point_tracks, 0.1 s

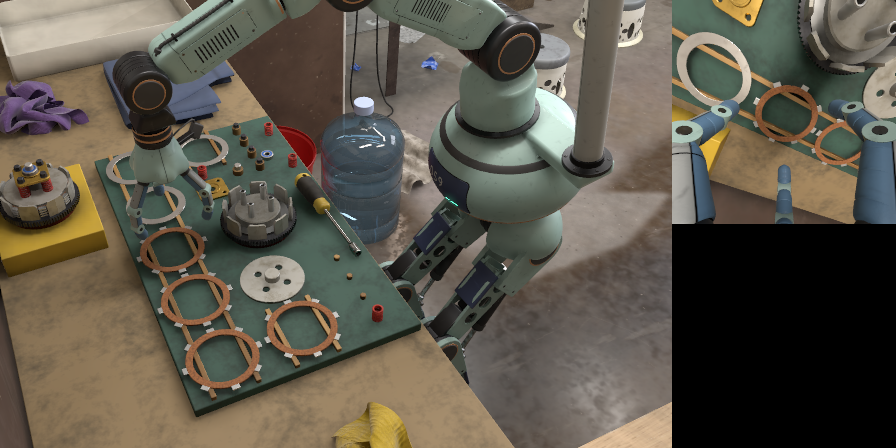R -284 -23 1271, 1 74 67, 43 61 -67, 110, tips 0 -63 147, 55 31 147, -54 32 147. Base. Camera 940, 0 -74 -67
0: (156.3, 153.1, 1.190)
1: (157.8, 187.8, 1.314)
2: (179.3, 233.3, 1.227)
3: (0.000, -0.063, 0.147)
4: (0.055, 0.031, 0.147)
5: (-0.054, 0.032, 0.147)
base: (0.000, 0.000, 0.000)

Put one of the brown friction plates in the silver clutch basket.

0: (153.3, 168.3, 1.200)
1: (154.4, 201.4, 1.324)
2: (175.6, 247.7, 1.236)
3: (0.000, -0.064, 0.146)
5: (-0.055, 0.032, 0.147)
